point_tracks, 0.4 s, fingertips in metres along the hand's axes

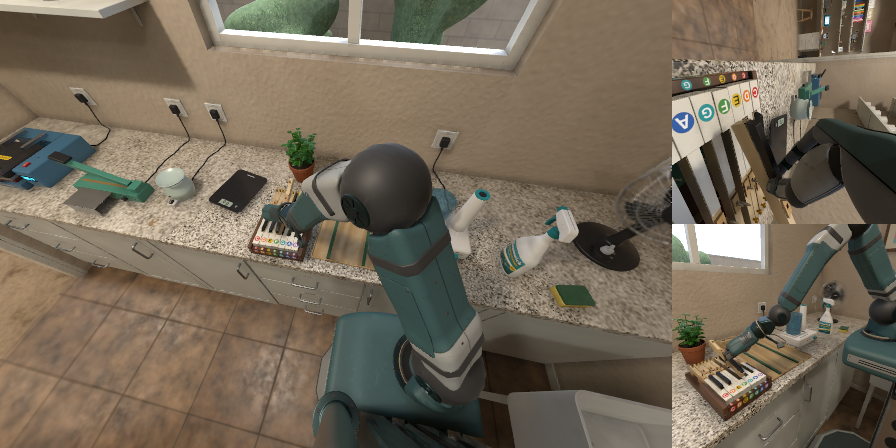R -191 -45 787, 6 -18 98, -100 -9 5, 0, tips 16 36 124, 16 57 126, 6 45 63. Base. Head 10 56. Camera 757, 0 -56 -83
0: (268.7, 215.1, 0.669)
1: (283.6, 210.3, 0.786)
2: (277.9, 209.8, 0.787)
3 thumb: (0.016, 0.036, 0.124)
4 index: (0.016, 0.057, 0.126)
5 middle: (0.006, 0.045, 0.063)
base: (0.000, 0.000, 0.000)
head: (0.175, 0.977)

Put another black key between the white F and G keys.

0: (272.0, 221.2, 0.697)
1: (285.4, 213.0, 0.812)
2: (279.8, 212.8, 0.813)
3 thumb: (0.015, 0.045, 0.121)
4 index: (0.018, 0.048, 0.122)
